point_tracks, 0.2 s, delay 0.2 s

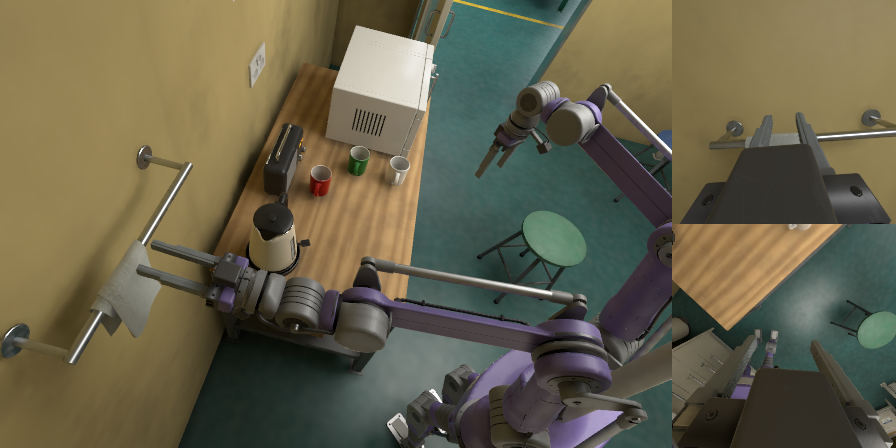R 435 -157 1102, -14 56 82, 83 -38 40, 80. L -280 53 600, -94 -32 -11, 21 -79 57, 34. Camera 1920, 14 -56 -82
0: (511.2, 135.6, 1.004)
1: (477.4, 173.0, 1.082)
2: (501.5, 161.4, 1.122)
10: (228.1, 281.6, 0.613)
11: (160.2, 243.3, 0.615)
12: (143.6, 272.9, 0.585)

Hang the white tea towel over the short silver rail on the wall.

0: (511.1, 135.6, 1.004)
1: (477.3, 173.0, 1.082)
2: (501.5, 161.5, 1.122)
10: (265.9, 291.2, 0.615)
11: (197.6, 253.4, 0.617)
12: (183.3, 283.6, 0.586)
